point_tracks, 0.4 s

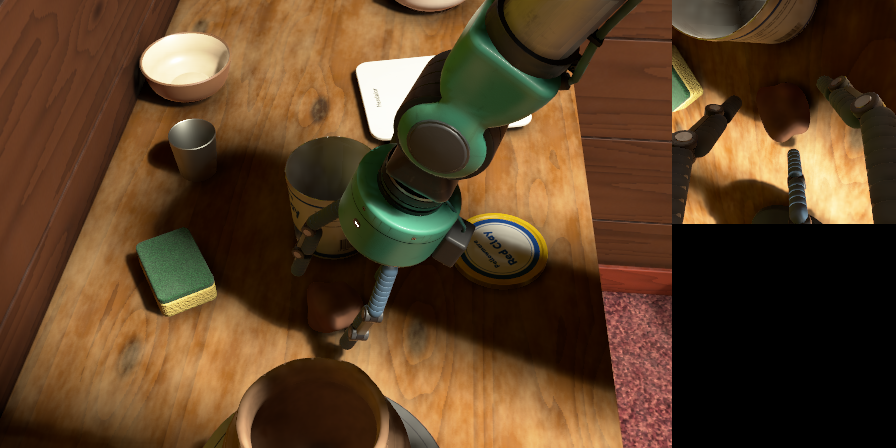R 9 74 900, -29 54 79, 79 -33 52, 95. Camera 1656, -2 -68 -73
0: (380.6, 232.1, 0.805)
1: (299.7, 312.7, 0.870)
2: (383.7, 272.3, 0.930)

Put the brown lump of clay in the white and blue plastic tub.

0: (375.4, 240.7, 0.818)
1: (295.4, 319.0, 0.883)
2: (378.4, 279.0, 0.943)
